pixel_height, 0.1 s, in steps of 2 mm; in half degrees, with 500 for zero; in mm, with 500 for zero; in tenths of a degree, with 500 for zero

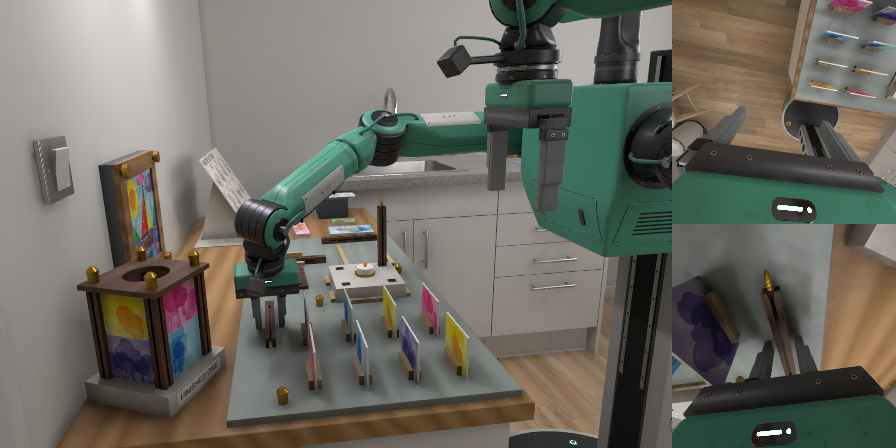R -136 398 843, -4 97 25, -99 0 -15, 31. L 210 108 563, 0 100 0, -12 0 99, 110. Base. Camera 1225, -1 25 97, 100 3 0

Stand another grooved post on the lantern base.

R269319414500500500500 L518188558500500500500 B500500500
